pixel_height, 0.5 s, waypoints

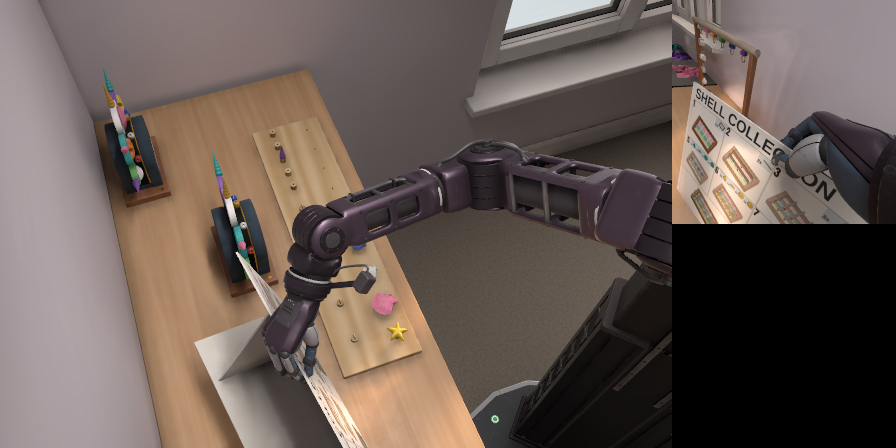R -42 896 331, 21 91 -36, -70 -11 -70, 0, tips 15 37 103, 17 47 106, 3 42 105, -10 38 101, -23 39 91. Base. Camera 1215, 0 84 54, 100 0 0

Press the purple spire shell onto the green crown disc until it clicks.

R305375306497486502500t502537472i498471483m501488493r501498500l500500500 B500500500
